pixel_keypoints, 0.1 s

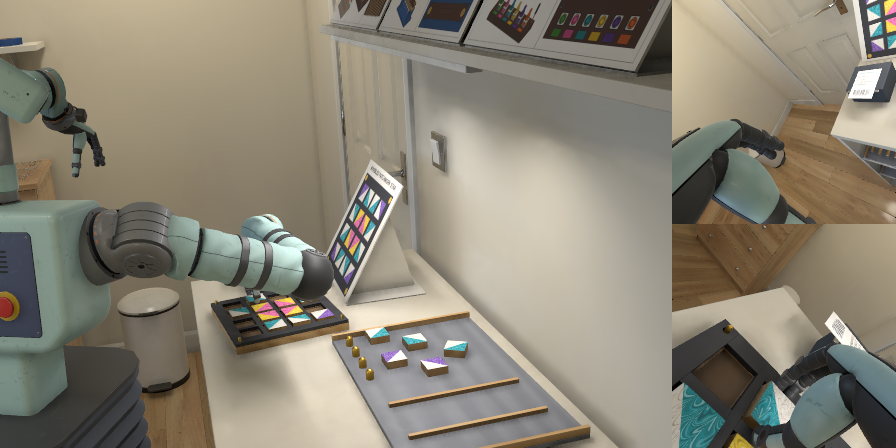R -187 165 1836, 7 95 29, -34 -25 91, 36, tips 13 14 104, 18 63 105, 3 63 105. L -519 -119 1684, 7 95 29, -24 30 -92, 81, tips 13 10 103, 18 -89 104, 3 -90 105. Base. Camera 717, -8 -95 -29

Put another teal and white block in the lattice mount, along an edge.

R412532500421613498415599502t500499500i500502500m500502500 L244329500 B500500500
